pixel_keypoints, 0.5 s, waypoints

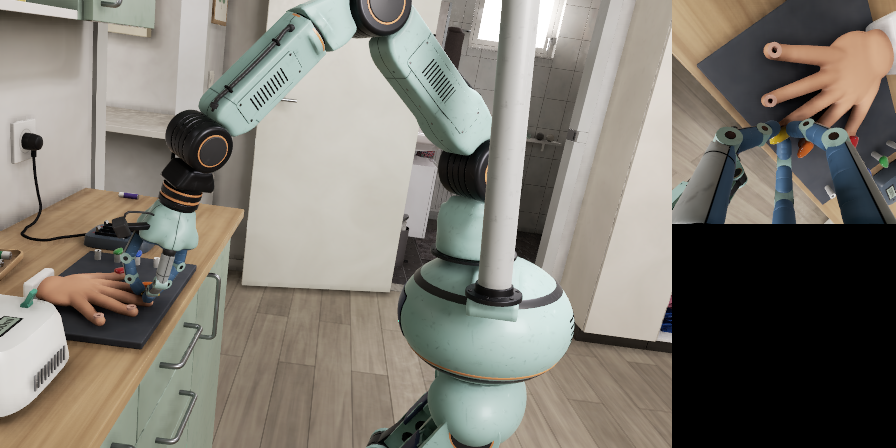R -294 102 895, -38 88 27, -41 -43 81, 10, tips 0 -14 146, 10 6 145, -12 7 146. Camera 431, 14 -95 -28

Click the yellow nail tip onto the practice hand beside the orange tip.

R336502503314608508312598498t500517491i482489488m520485486
